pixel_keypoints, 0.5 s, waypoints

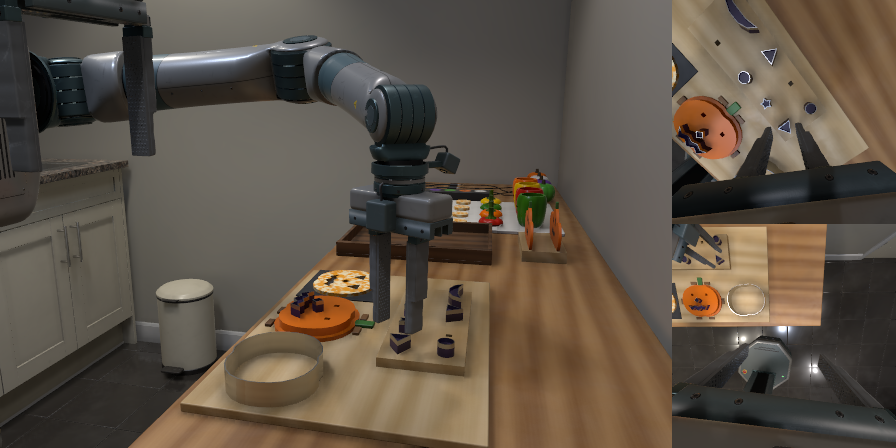R -231 -70 540, 1 98 22, -40 20 -89, 128. L 80 121 744, 1 97 22, 71 15 -69, 42. Base. Camera 352, -1 -98 -22

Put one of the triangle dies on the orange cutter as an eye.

R243189500311379500187400500 L561535509579677509542657508 B500500500
